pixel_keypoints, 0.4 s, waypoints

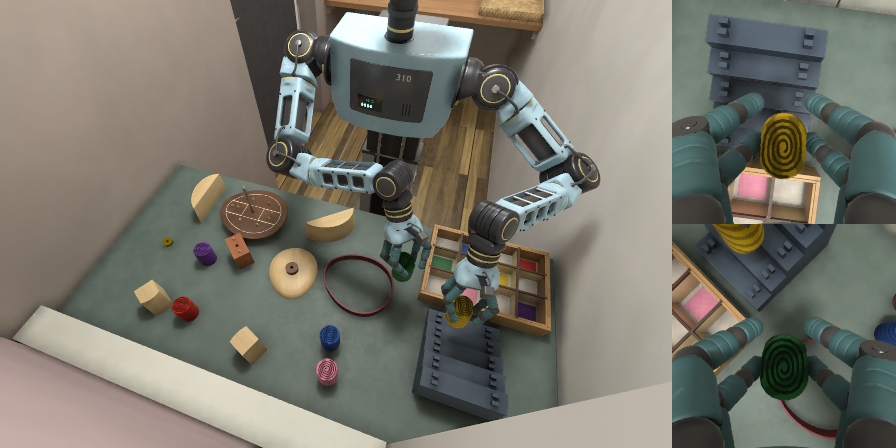R 174 97 790, 25 86 45, -89 38 -24, 31, tips 19 -24 131, 19 23 131, -19 24 131, -19 -23 131. L 280 194 720, -8 90 43, -98 -15 14, 31, tips 19 24 131, 19 -23 131, -19 -23 131, -19 24 131. Base. Camera 1769, -3 -57 -82

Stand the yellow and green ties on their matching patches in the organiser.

R563495500581552501561567499t500500500i500500500m500498499r500501500 L641562500613627500639634499t500500500i500500500m500502500r500497499 B498496515
